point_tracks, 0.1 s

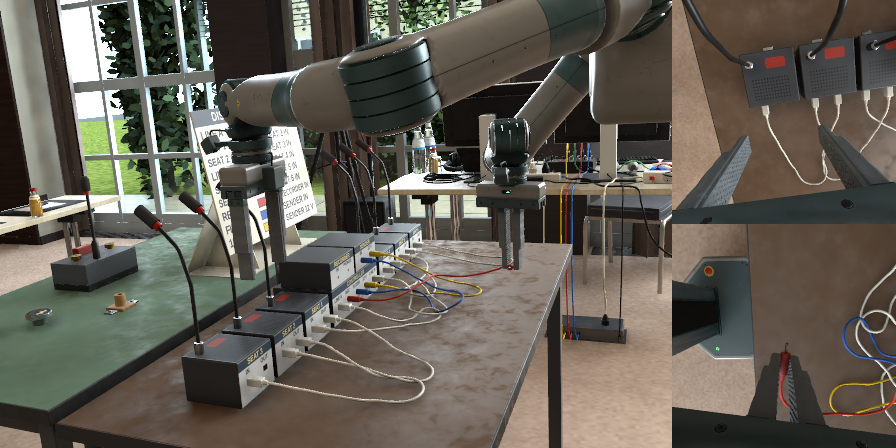R 361 79 1403, 8 97 22, -83 -5 55, 12. L -117 63 1107, 8 97 21, 41 -23 88, 90. Base. Camera 516, -8 -97 -21
0: (509.6, 204.2, 1.377)
1: (518.7, 262.1, 1.394)
2: (503.6, 260.8, 1.412)
10: (254.9, 189.2, 1.082)
11: (279.2, 253.1, 1.156)
12: (245.1, 272.0, 1.059)
base: (0.000, 0.000, 0.000)

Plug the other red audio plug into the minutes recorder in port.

0: (487.0, 210.1, 1.337)
1: (492.1, 270.1, 1.354)
2: (485.2, 268.1, 1.371)
10: (255.0, 189.4, 1.082)
11: (279.3, 253.3, 1.156)
12: (245.1, 272.1, 1.059)
